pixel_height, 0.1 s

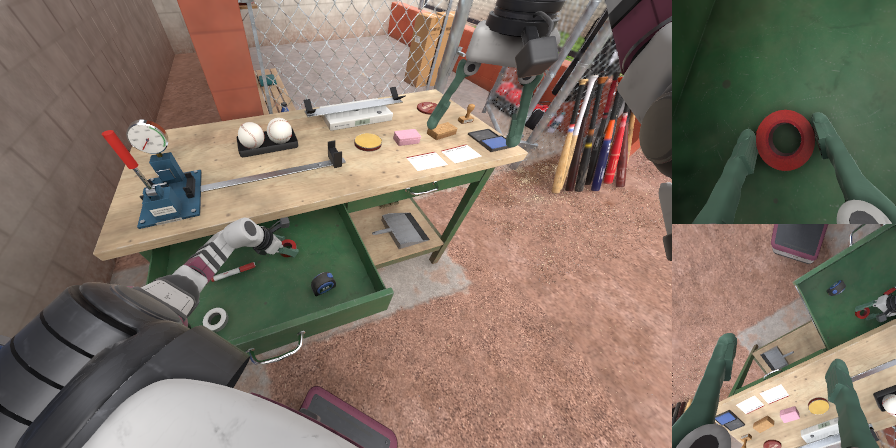R 208 190 352, 0 100 0, -90 0 45, 100. L -168 685 479, 39 84 38, 70 0 -72, 60. Camera 708, 0 76 64, 100 0 0

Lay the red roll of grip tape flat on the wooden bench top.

R472126519 L284244031500500500490
